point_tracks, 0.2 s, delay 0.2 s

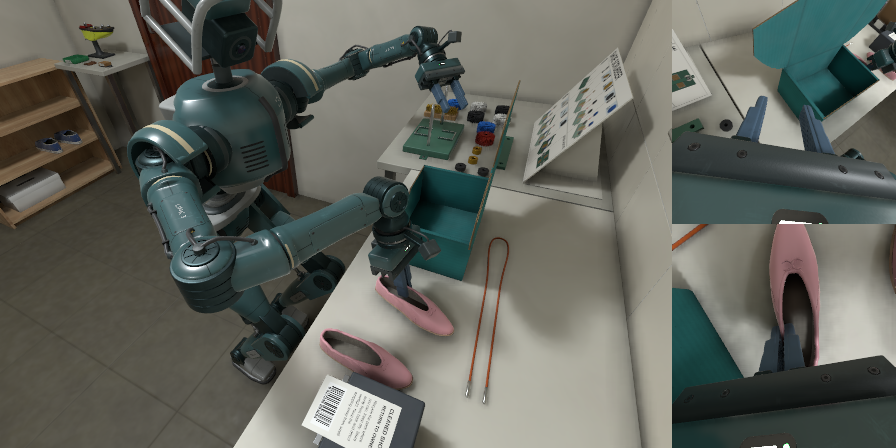R 135 127 702, 25 83 50, -62 53 -58, 4. L 298 -299 895, 32 92 -24, -93 26 -24, 42. Base. Camera 582, -4 -76 -64
0: (393.3, 238.4, 0.642)
1: (406.6, 283.7, 0.709)
2: (400.5, 291.4, 0.695)
10: (434.8, 65.5, 0.924)
11: (442.8, 106.3, 0.887)
12: (463.7, 101.8, 0.902)
base: (0.000, 0.000, 0.000)

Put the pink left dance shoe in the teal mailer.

0: (384.1, 215.8, 0.600)
1: (399.7, 263.3, 0.672)
2: (394.9, 272.8, 0.655)
10: (434.6, 65.4, 0.924)
11: (442.6, 106.1, 0.887)
12: (463.6, 101.7, 0.902)
